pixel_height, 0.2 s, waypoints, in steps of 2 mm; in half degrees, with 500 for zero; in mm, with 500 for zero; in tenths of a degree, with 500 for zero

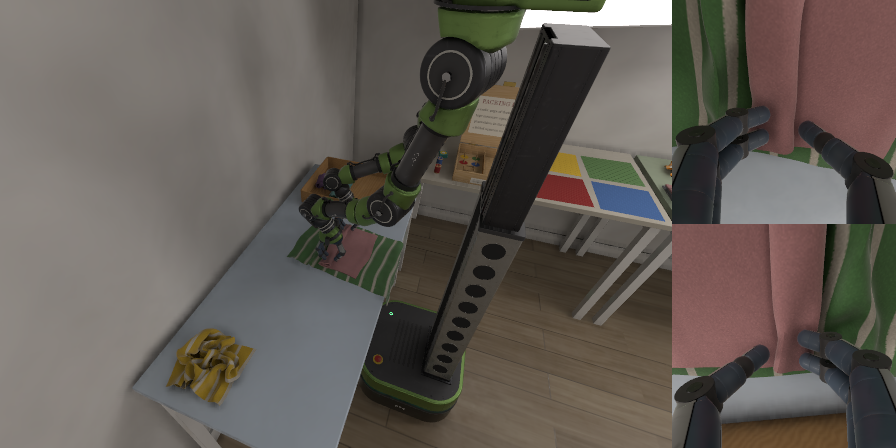R 49 926 1040, -2 100 1, -93 -2 36, 26, tips 0 -22 145, 12 21 147, -12 21 147. L -23 927 864, -2 100 0, 93 2 -36, 25, tips 0 22 146, 12 -21 147, -12 -21 146. Base. Camera 1760, 0 66 75, 100 0 0

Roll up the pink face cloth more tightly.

R347225418495500489501t500500500i500501500m500500500 L330255417496500489501t500500500i500499500m500500500 B500500500
